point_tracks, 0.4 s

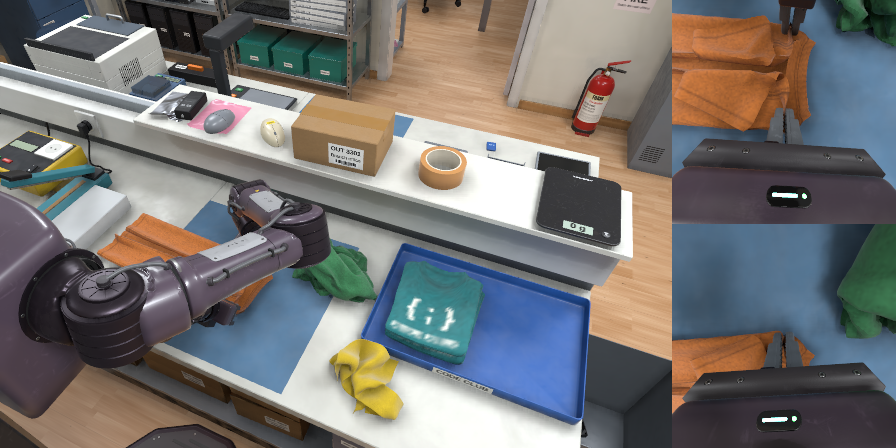R -190 109 1234, 4 56 83, 89 35 -28, 5. L -257 204 1140, 23 18 96, 89 35 -28, 3. Base. Camera 975, -1 -70 -72
0: (255.7, 239.8, 1.134)
1: (259.7, 261.9, 1.237)
2: (267.7, 265.4, 1.230)
10: (206.3, 305.1, 1.025)
11: (234.5, 307.6, 1.136)
12: (226.8, 303.9, 1.143)
base: (0.000, 0.000, 0.000)

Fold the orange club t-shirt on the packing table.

0: (254.8, 238.2, 1.133)
1: (259.3, 260.7, 1.235)
2: (267.0, 264.1, 1.228)
10: (205.5, 303.1, 1.023)
11: (233.7, 306.1, 1.135)
12: (225.5, 302.1, 1.141)
